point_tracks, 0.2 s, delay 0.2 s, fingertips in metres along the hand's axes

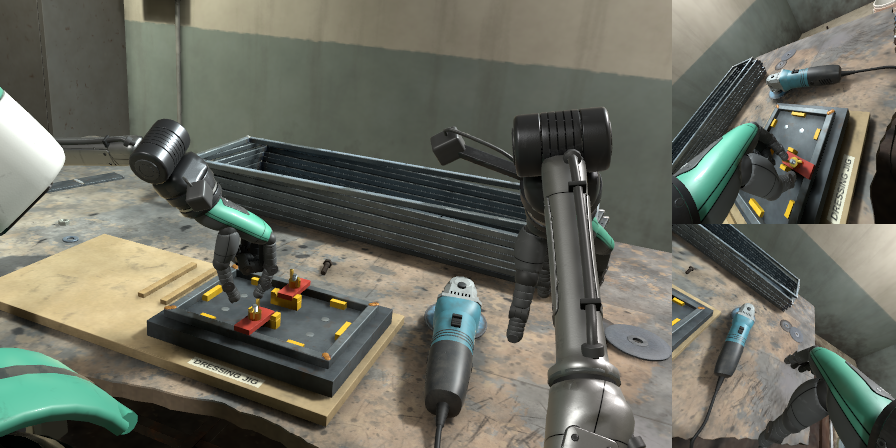R 205 87 655, -8 93 36, 55 -25 79, 96, tips 15 -12 123, 21 106 124, 4 106 125, -13 107 122, -28 104 102. L -123 91 855, -7 94 34, -89 10 -45, 8, tips 16 -32 124, 15 -66 125, 7 -44 74, -10 -40 66, -21 -39 59. Base. Camera 500, 7 -93 -35
0: (557.2, 197.6, 0.612)
1: (514.7, 329.2, 0.609)
2: (549.3, 288.5, 0.701)
3 thumb: (0.015, -0.012, 0.123)
4 index: (0.021, 0.106, 0.124)
5 middle: (0.004, 0.106, 0.125)
6 ring: (-0.013, 0.107, 0.122)
7 little: (-0.028, 0.104, 0.102)
10: (245.9, 205.8, 0.814)
11: (234.3, 291.6, 0.849)
12: (253.9, 288.6, 0.861)
13 thumb: (0.016, -0.032, 0.124)
14 index: (0.015, -0.066, 0.125)
15 middle: (0.007, -0.044, 0.074)
16 ring: (-0.010, -0.040, 0.066)
17 little: (-0.021, -0.039, 0.059)
base: (0.000, 0.000, 0.000)

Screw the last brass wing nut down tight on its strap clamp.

0: (557.3, 197.6, 0.612)
1: (514.7, 329.2, 0.609)
2: (549.3, 288.5, 0.701)
10: (250.8, 205.6, 0.816)
11: (245.0, 292.4, 0.848)
12: (253.1, 286.9, 0.865)
13 thumb: (0.015, -0.037, 0.123)
14 index: (0.016, -0.057, 0.124)
15 middle: (0.007, -0.044, 0.073)
16 ring: (-0.010, -0.040, 0.064)
17 little: (-0.021, -0.039, 0.058)
base: (0.000, 0.000, 0.001)
